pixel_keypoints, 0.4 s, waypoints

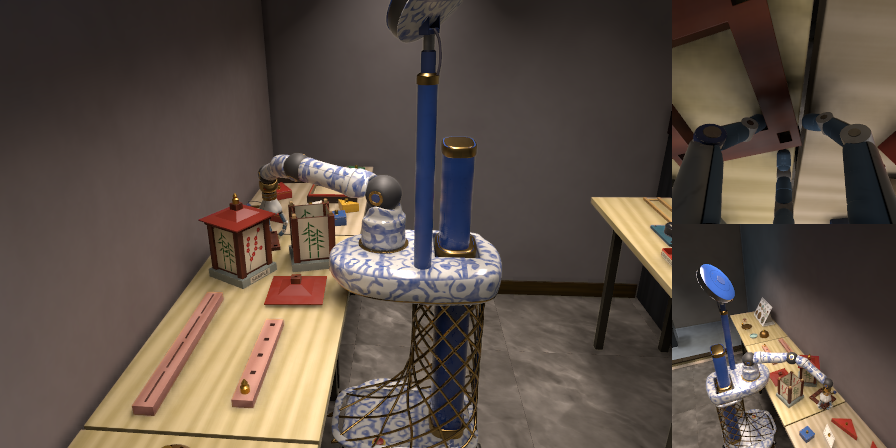R -259 35 2285, 4 92 39, 56 -34 76, 47, tips 0 -31 147, 28 16 146, -28 16 147. Base. Camera 920, -3 -92 -39

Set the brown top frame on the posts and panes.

R434471500432515503440508497t500513497i489494497m511494497 B500500500
